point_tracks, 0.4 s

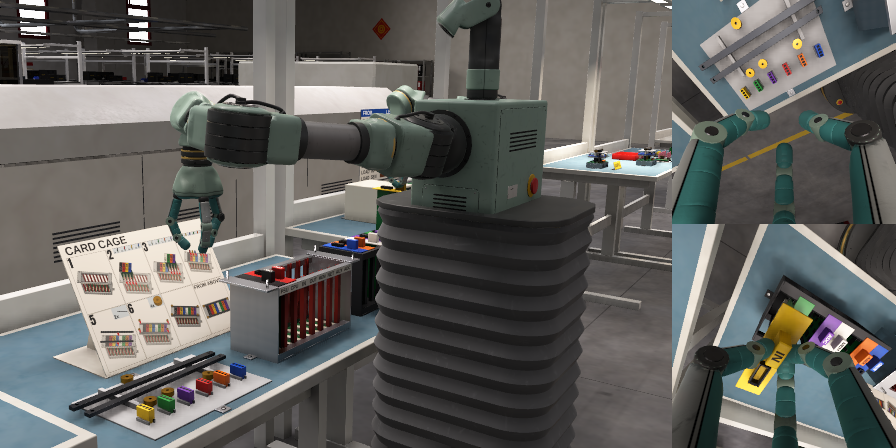R 186 -120 2134, -3 98 19, -57 14 -81, 5, tips 0 -19 145, 5 5 144, -4 4 145. L -261 35 1381, -2 98 20, 56 -15 81, 34, tips 0 25 147, 21 -12 147, -22 -12 147. Base. Camera 627, 2 -98 -20
0: (400.0, 141.5, 2.110)
1: (400.3, 181.9, 2.144)
2: (396.1, 182.8, 2.124)
3: (0.000, -0.019, 0.145)
4: (0.005, 0.005, 0.144)
5: (-0.004, 0.004, 0.145)
10: (196.7, 179.1, 1.357)
11: (207.7, 239.2, 1.402)
12: (187.7, 244.1, 1.359)
13: (0.000, 0.025, 0.147)
14: (0.021, -0.012, 0.147)
15: (-0.022, -0.012, 0.147)
base: (0.000, 0.000, 0.000)

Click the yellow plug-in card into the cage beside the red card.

0: (396.0, 114.6, 2.068)
1: (400.5, 155.6, 2.121)
2: (387.9, 157.5, 2.062)
3: (0.000, 0.022, 0.114)
4: (-0.035, -0.020, 0.092)
5: (0.036, -0.021, 0.090)
10: (196.6, 178.9, 1.357)
11: (207.7, 239.0, 1.402)
12: (187.6, 243.9, 1.359)
